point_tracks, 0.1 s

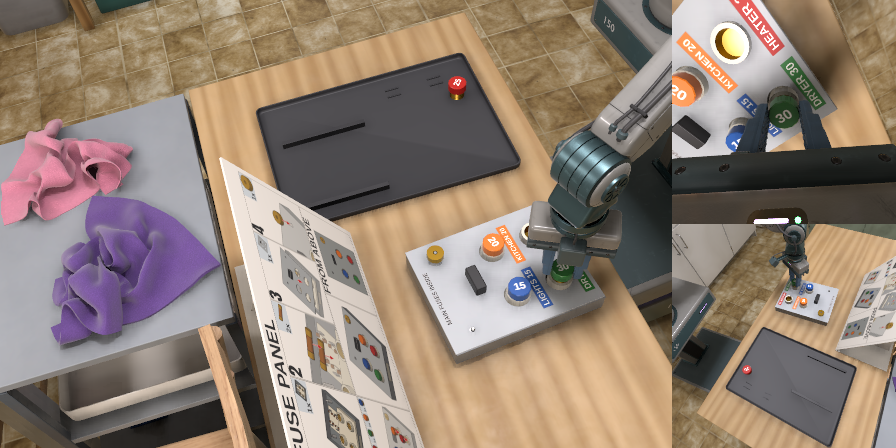R 319 60 1039, 11 55 82, 97 13 -22, 31. Camera 999, -11 -55 -83
0: (575.3, 218.0, 0.940)
1: (543.4, 263.3, 1.045)
2: (580.8, 268.4, 1.034)

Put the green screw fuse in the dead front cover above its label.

0: (575.0, 217.2, 0.941)
1: (547.4, 260.6, 1.046)
2: (576.3, 269.7, 1.033)
